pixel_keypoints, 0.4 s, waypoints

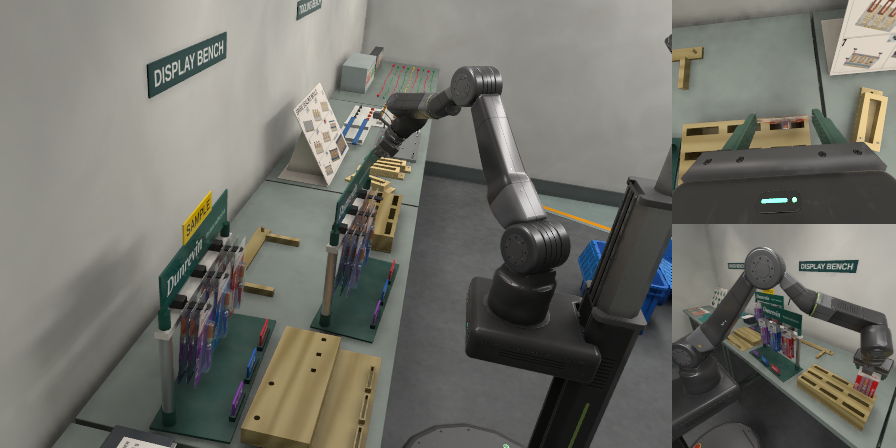R 103 -204 1915, -64 62 45, 19 -44 88, 79. Base. Camera 880, 10 -88 -47

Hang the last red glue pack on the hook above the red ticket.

R554371500527415502532402498 B500500500
